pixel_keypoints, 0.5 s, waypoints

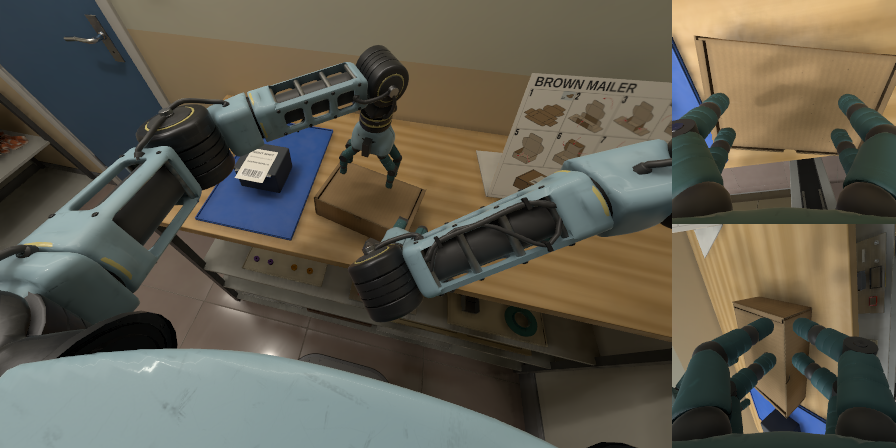R 133 39 496, 35 -12 93, -35 90 25, 16, tips 19 -16 131, 19 16 130, -19 16 130, -19 -16 130. L 77 -125 595, 3 49 87, 92 33 -21, 95, tips 19 55 131, 19 -56 131, -19 -56 132, -19 55 131. Base. Head 14 57. Camera 1428, 0 -54 -84

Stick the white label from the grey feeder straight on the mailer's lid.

R597428603586463596583475570t500508498i500489498m500489498r500511498 L479389501505424537470436499t500484500i500516500m500516500r500484500 B500500500
